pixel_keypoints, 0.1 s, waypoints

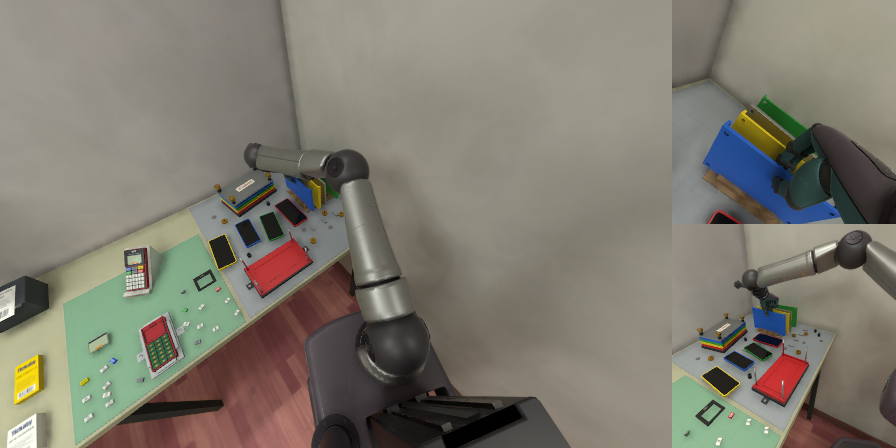R -162 -185 919, 8 51 86, 70 -63 32, 0, tips 15 34 124, 23 50 124, 7 48 125, -10 43 56, -22 42 51. Base. Camera 1598, 0 -60 -80

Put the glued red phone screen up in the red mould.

R452401507458435507462431507t499515495i499494498m499492496r500500500l500500500 B500500500
